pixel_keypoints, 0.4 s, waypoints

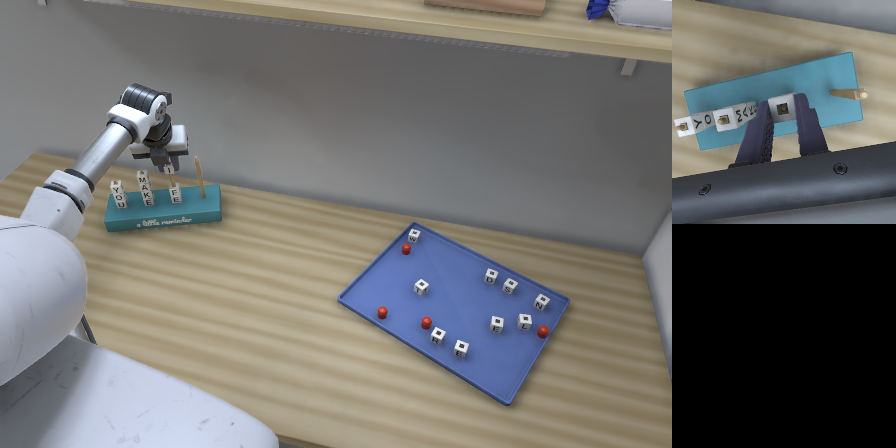R -373 -131 1196, -8 40 91, 99 -10 13, 21. Base. Camera 867, 2 -73 -68

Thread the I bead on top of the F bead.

R322373506330417507338416504 B500500500
